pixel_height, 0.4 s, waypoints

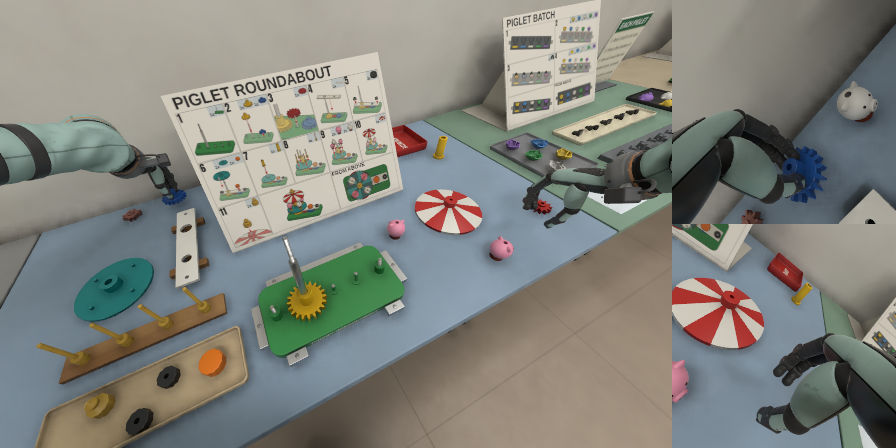R 353 332 313, -11 99 -2, -12 0 99, 33, tips 12 16 105, 20 62 105, 5 62 105. L -427 344 454, -1 100 0, 36 0 -93, 11, tips 13 -26 104, 20 -50 105, 5 -49 105. Base. Head 11 26. Camera 392, -5 73 68, 100 7 0

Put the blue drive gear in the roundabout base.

R540212061500500500501t500500500i500500500m500500500 L148198094500509500489t501491498i499505498m500503499 B500500500
